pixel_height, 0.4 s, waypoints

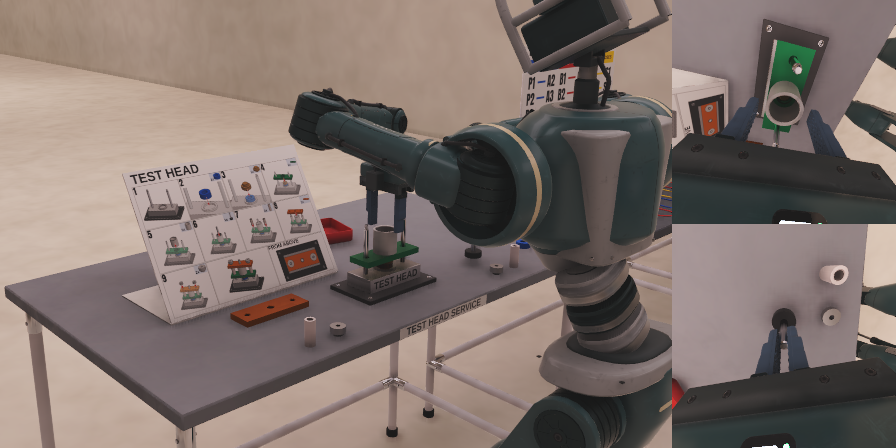R 315 547 1724, 0 100 0, 67 0 -74, 11. L 104 489 1584, 0 100 0, 67 0 -74, 65. Base. Camera 628, 0 30 95, 100 0 0

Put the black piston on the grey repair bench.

R473236062500500500489 L384233114500499500500 B500500500
